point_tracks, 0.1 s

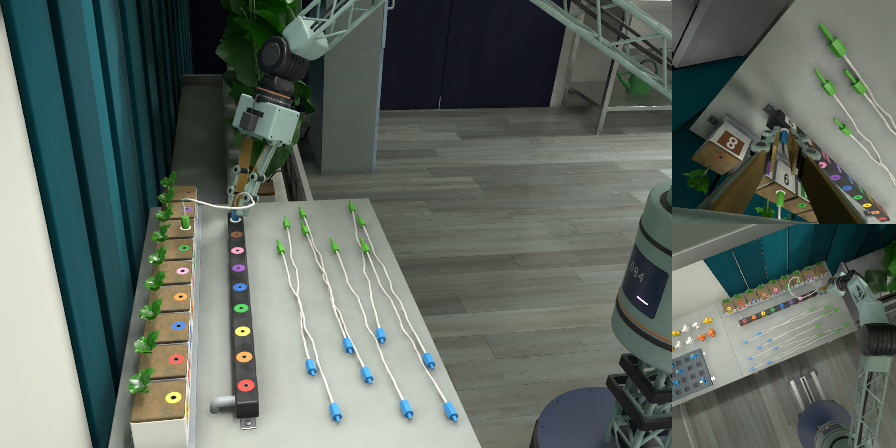R -220 -45 1486, -31 94 15, 76 34 -55, 16. Base. Camera 1583, 4 -87 -49
0: (254.3, 153.2, 1.468)
1: (233.7, 200.7, 1.496)
2: (244.5, 205.8, 1.476)
base: (0.000, 0.000, 0.000)

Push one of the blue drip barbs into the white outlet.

0: (254.4, 153.0, 1.469)
1: (231.9, 199.5, 1.501)
2: (246.6, 206.6, 1.473)
